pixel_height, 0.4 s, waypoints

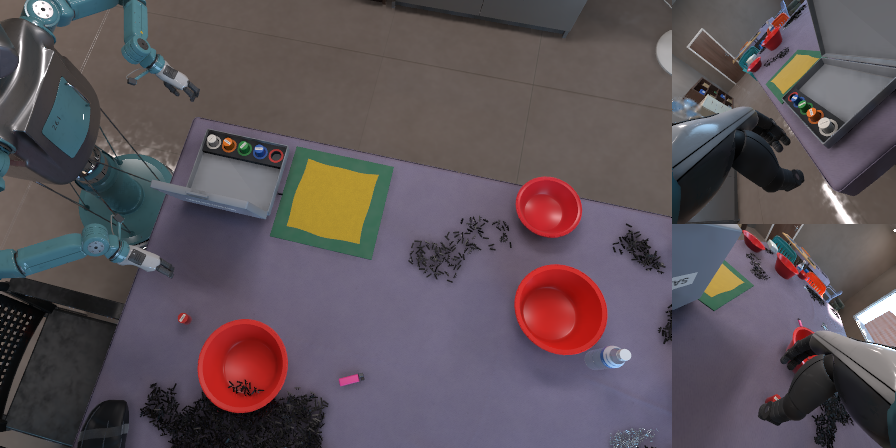R -607 1562 384, 0 100 0, 92 0 -38, 68, tips 15 5 124, 21 88 126, 4 88 125. L -597 1618 996, 0 100 0, -95 0 30, 41, tips 15 -19 124, 21 -75 125, 4 -75 125. Base. Camera 1800, -5 95 31, 100 5 0

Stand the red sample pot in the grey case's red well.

R174308122499517500501t500500500i500500500m500500500 L184094182500500500501t500500500i500500500m500500500 B500500500
